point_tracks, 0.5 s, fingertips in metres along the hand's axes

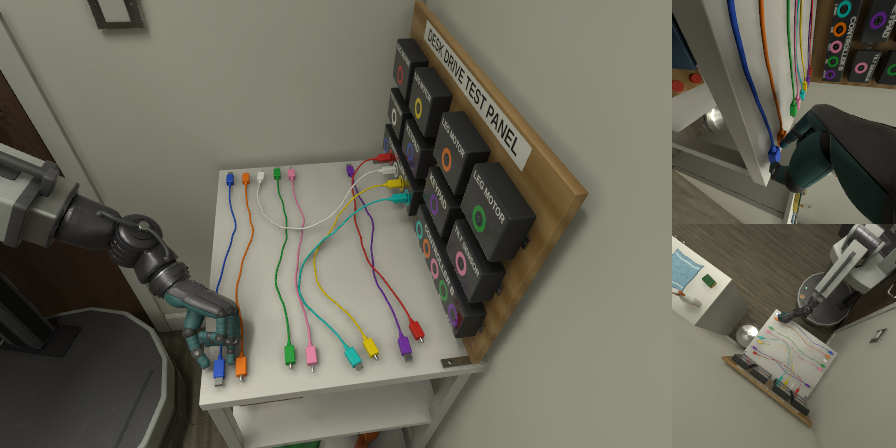R -191 218 648, 9 99 -6, 99 -8 14, 10, tips 15 27 121, 15 67 123, 7 37 87, -8 32 78, -18 33 70. Base. Camera 644, 2 -69 -72
0: (211.7, 283.3, 0.656)
1: (207.7, 358.7, 0.646)
2: (226.4, 356.3, 0.650)
3 thumb: (0.015, 0.027, 0.121)
4 index: (0.015, 0.067, 0.123)
5 middle: (0.007, 0.037, 0.087)
6 ring: (-0.008, 0.032, 0.078)
7 little: (-0.018, 0.033, 0.070)
base: (0.000, 0.000, 0.000)

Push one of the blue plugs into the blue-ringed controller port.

0: (212.7, 286.8, 0.660)
1: (209.6, 361.7, 0.651)
2: (227.5, 359.3, 0.655)
3 thumb: (0.015, 0.028, 0.122)
4 index: (0.015, 0.065, 0.123)
6 ring: (-0.009, 0.031, 0.077)
7 little: (-0.017, 0.033, 0.071)
